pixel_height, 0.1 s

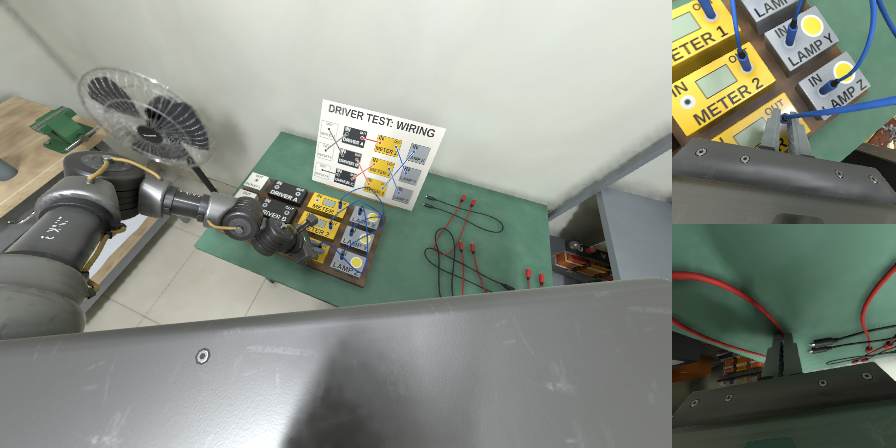R 561 717 66, 30 79 54, -88 0 48, 3. L -54 666 281, 50 84 21, 38 0 -92, 11. Base. Camera 732, 0 87 49, 100 0 0

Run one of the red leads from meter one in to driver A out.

R525322014500500500497 L318248067500500500515 B500500500
